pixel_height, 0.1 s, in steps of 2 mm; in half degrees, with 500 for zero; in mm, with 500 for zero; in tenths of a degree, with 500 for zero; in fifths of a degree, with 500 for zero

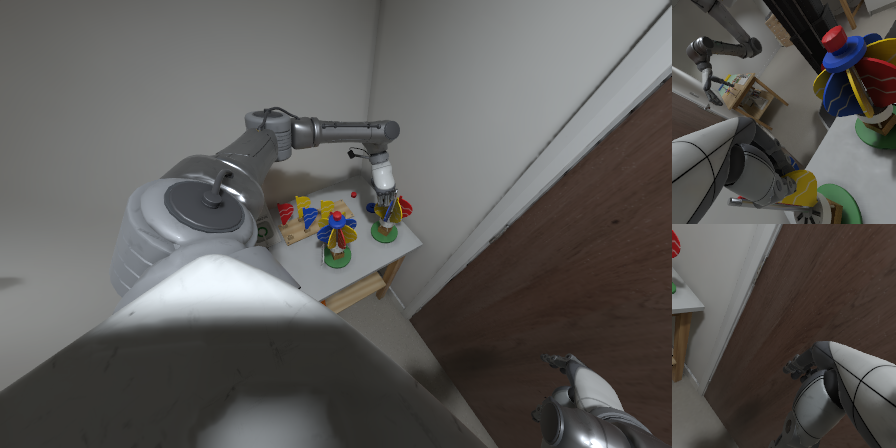R 436 583 2, 0 100 0, 69 0 73, 104, tips 9 -10 133, 25 112 135, 7 113 135, -11 113 131. L 166 618 553, 19 98 6, -18 -2 98, 0, tips 17 -44 134, 24 -60 135, 7 -58 133, -11 -43 71. Base. Head 43 54. Camera 1603, 0 81 59, 100 0 0

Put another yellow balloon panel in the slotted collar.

R542385510 L381201492500489500500t503485494i499507497m499507497r500500499 B500500500
